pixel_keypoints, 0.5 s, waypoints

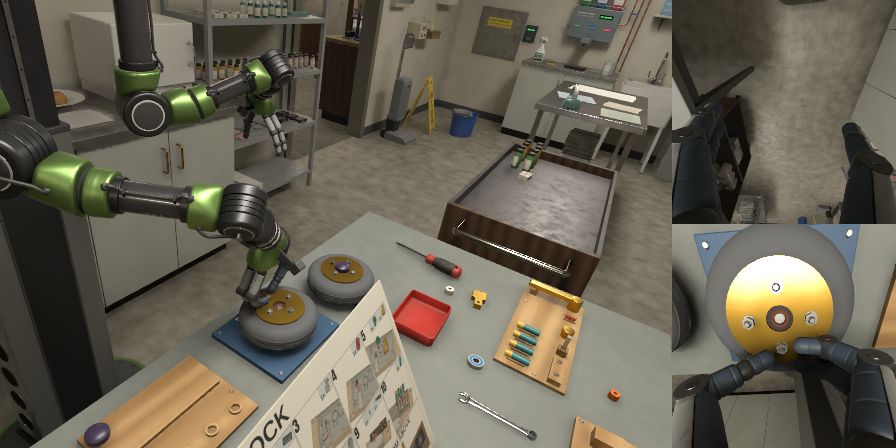R -140 146 859, -12 85 51, -53 38 -76, 18, tips 0 -18 129, 12 17 131, -12 17 130. L -215 -246 1274, -3 81 59, -79 -38 49, 126, tips 0 75 145, 12 -74 147, -12 -74 147. Base. Camera 648, 12 -86 -50

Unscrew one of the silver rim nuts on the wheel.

R432534501434602497424614504t500505500i500495500m500495500 L424316500 B500500500
